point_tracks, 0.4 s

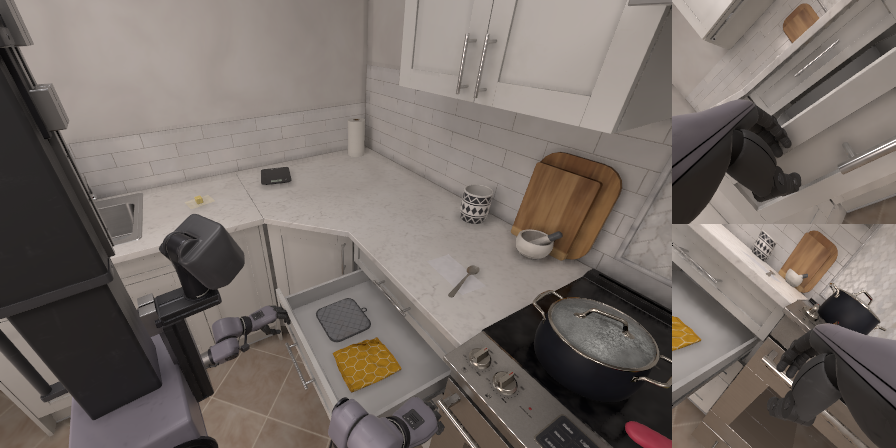R 187 476 757, 25 71 66, 74 -58 34, 35, tips 15 22 124, 23 72 125, 5 72 125, -13 72 122, -33 72 109. L -204 390 1215, 49 51 70, -66 74 -8, 32, tips 15 -22 124, 23 -71 125, 5 -66 124, -13 -72 121, -34 -73 109. Base. Camera 1052, -3 -84 -53
0: (408.7, 407.0, 0.677)
1: (405.9, 432.7, 0.747)
2: (421.2, 414.4, 0.766)
3: (0.015, 0.022, 0.124)
4: (0.023, 0.072, 0.125)
5: (0.005, 0.072, 0.125)
6: (-0.013, 0.072, 0.122)
7: (-0.033, 0.072, 0.109)
10: (260.9, 315.4, 1.131)
11: (277.0, 330.3, 1.213)
12: (286.1, 319.9, 1.217)
13: (0.015, -0.022, 0.124)
14: (0.023, -0.071, 0.125)
15: (0.005, -0.066, 0.124)
16: (-0.013, -0.072, 0.121)
17: (-0.034, -0.073, 0.109)
base: (0.000, 0.000, 0.000)

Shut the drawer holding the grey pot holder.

0: (409.9, 406.2, 0.677)
1: (407.0, 431.9, 0.748)
2: (422.2, 413.6, 0.766)
10: (284.5, 306.8, 1.168)
11: (299.2, 321.9, 1.250)
12: (308.8, 310.9, 1.252)
13: (0.015, -0.021, 0.124)
15: (0.005, -0.076, 0.126)
17: (-0.033, -0.073, 0.109)
base: (0.000, 0.000, -0.001)
